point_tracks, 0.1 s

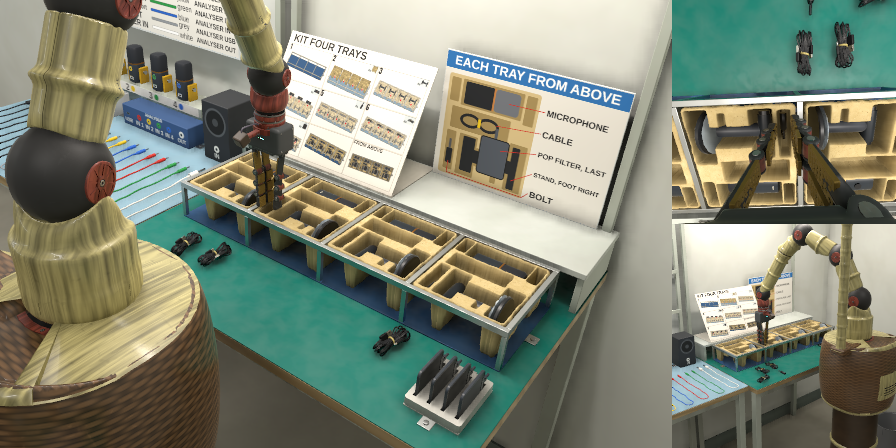R -141 -57 1444, -4 85 53, -79 -35 50, 22. Base. Camera 825, 4 -85 -52
0: (269.3, 146.7, 1.381)
1: (277.4, 200.0, 1.433)
2: (262.9, 193.7, 1.455)
base: (0.000, 0.000, 0.000)

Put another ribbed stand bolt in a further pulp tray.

0: (261.5, 140.3, 1.361)
1: (270.7, 194.9, 1.413)
2: (254.8, 188.0, 1.436)
